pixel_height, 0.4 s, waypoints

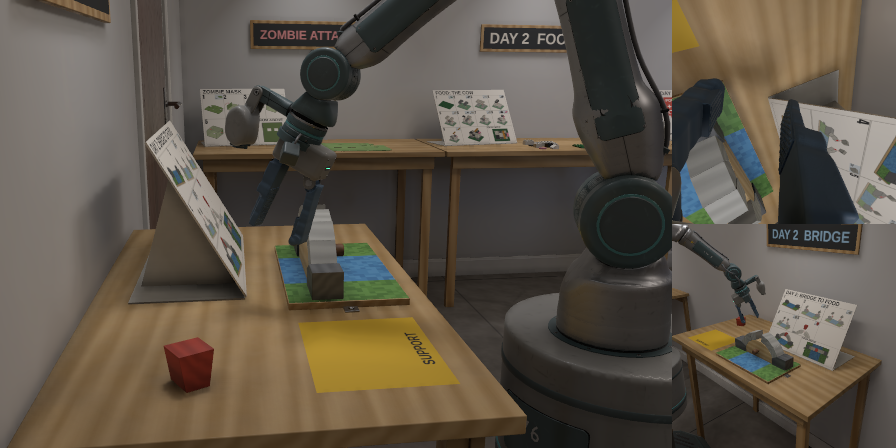R -115 237 1037, -44 90 7, -83 -43 34, 59. Camera 385, 0 23 97, 100 -1 0

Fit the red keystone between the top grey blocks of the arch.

R224271106454534503500
